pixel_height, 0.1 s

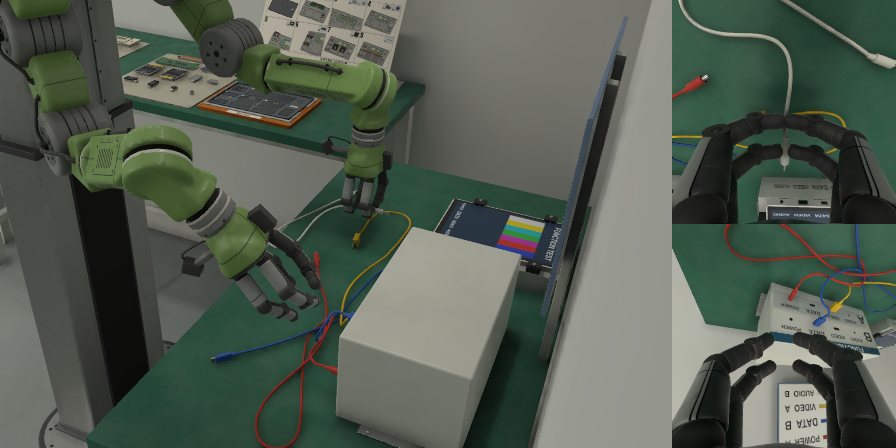R -27 578 730, 67 74 -2, 3 0 100, 19, tips 18 -18 146, 18 17 146, -18 18 147, -18 -18 146. L 77 715 1175, 1 100 -1, 39 0 92, 0, tips 18 7 132, 18 -6 131, -18 -8 130, -18 12 130. Base. Camera 769, 2 54 84, 100 -3 0

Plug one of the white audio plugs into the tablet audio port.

R300296191500500500501t500500500i500500500m500500500r500500500 L366211054500500500500t500483487i500525480m500523482r500478485 B500500500
